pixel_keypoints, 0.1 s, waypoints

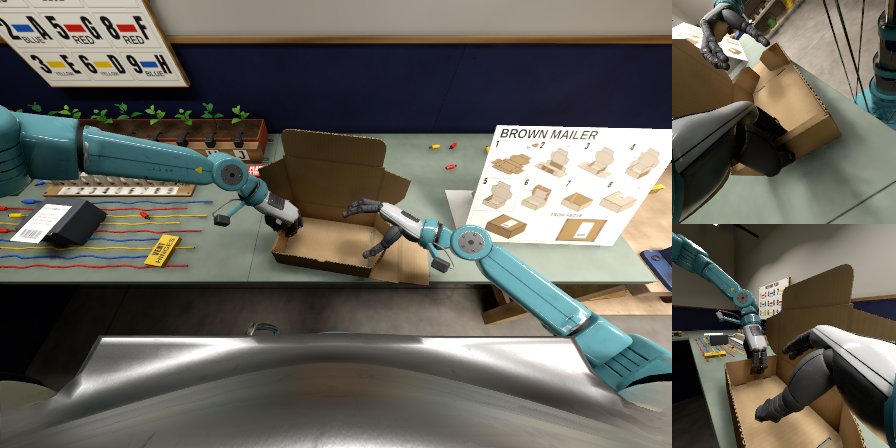R 51 22 516, -79 40 46, -42 -91 5, 89, tips 15 -5 124, 21 98 126, 4 99 125. L -140 21 609, -14 54 83, -99 -7 -12, 4, tips 13 -39 122, 22 -55 123, 4 -59 124. Base. Head 0 57. Camera 566, 0 -54 -84

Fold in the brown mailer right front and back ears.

R553475473527542515497489480t500500500m500500500 L444470505445509504450510503t507469483i498519490m501512495 B499500500 E499500
